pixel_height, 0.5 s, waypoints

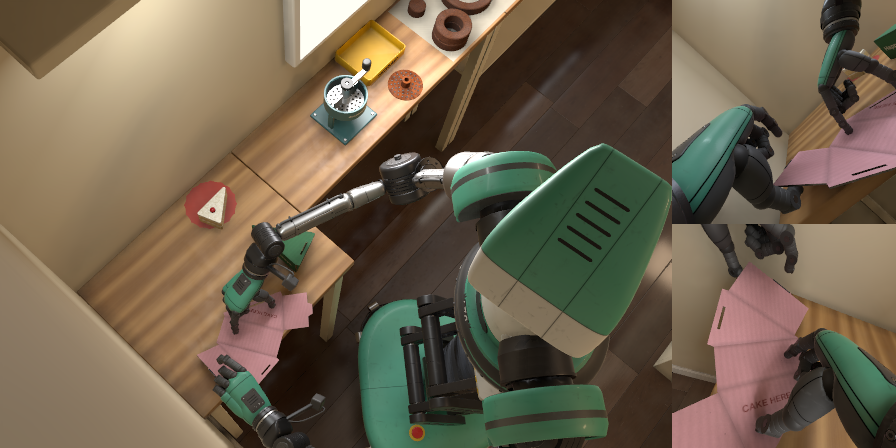R -122 1621 391, 17 96 -24, -78 -2 -62, 60, tips 18 -6 123, 15 94 127, 6 43 75, -10 40 67, -22 39 60. L -161 1559 251, -53 75 39, 44 64 -63, 42, tips 15 -8 118, 15 -86 118, 6 -43 74, -10 -40 66, -22 -39 59. Base. Camera 1635, 4 93 36, 100 -4 0

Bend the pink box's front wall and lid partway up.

R252317007500500499496t500501500i500495501m500500500r500500500l501499500 L233346120500501500498t500499499m500500500r500500500l500500500 B500500500
